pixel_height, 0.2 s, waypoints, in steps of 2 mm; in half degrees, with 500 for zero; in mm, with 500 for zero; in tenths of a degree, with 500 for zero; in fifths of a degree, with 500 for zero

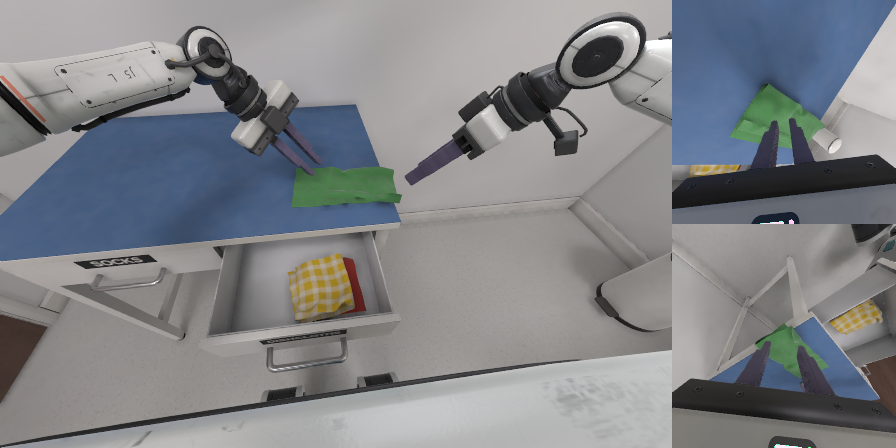R 171 300 375, -44 85 28, -65 -9 -76, 49. L -55 327 432, 53 83 14, 55 -47 69, 20. Base. Head -7 52. Camera 1147, 0 78 62, 100 0 0

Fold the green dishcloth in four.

R417173420506473496497 L304167410483476504507 B500500500 E501500
